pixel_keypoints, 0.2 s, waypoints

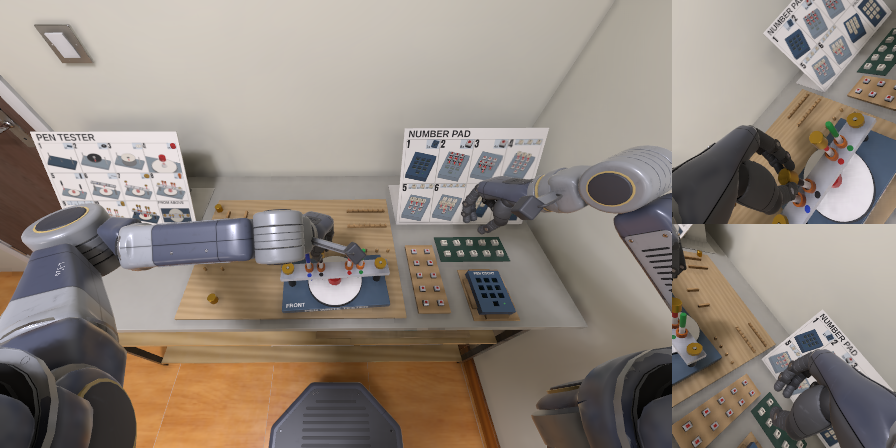R 293 -3 531, 0 62 78, -38 -73 57, 18, tips 15 30 124, 24 64 125, 6 63 126, -10 41 66, -22 39 59. L -33 59 572, -2 60 80, -28 76 -58, 14, tips 15 -31 125, 24 -59 125, 6 -62 126, -10 -43 56, -22 -42 51. Base. Head 0 52. Camera 676, 0 -62 -79

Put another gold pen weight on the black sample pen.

R669431500644504503634488497t500500500i500500500m500499500r500500499l500500499 L482491509483545516486535501t500492498i500503499m501505498r500501501l500500500 B500500500 E503502
